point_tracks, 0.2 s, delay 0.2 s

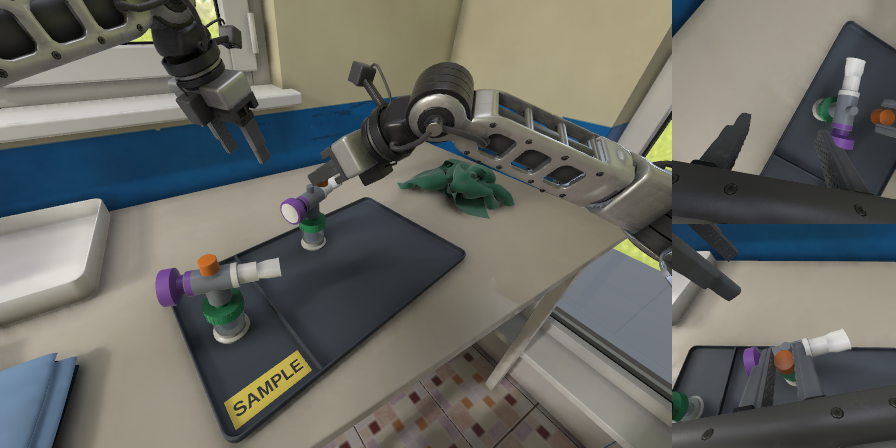R -22 -80 443, -63 22 75, 60 -47 65, 20. L -150 -123 454, 20 58 79, 83 32 -45, 68. Base. Head -15 36. Camera 1117, 0 -81 -59
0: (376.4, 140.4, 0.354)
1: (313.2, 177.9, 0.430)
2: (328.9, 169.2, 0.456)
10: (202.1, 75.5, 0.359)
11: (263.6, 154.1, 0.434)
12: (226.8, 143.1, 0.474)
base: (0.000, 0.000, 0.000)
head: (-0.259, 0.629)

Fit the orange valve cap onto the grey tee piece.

0: (371.9, 140.3, 0.358)
1: (314.2, 175.2, 0.441)
2: (322.1, 170.9, 0.454)
10: (202.1, 75.6, 0.359)
11: (263.6, 154.1, 0.434)
12: (226.8, 143.2, 0.474)
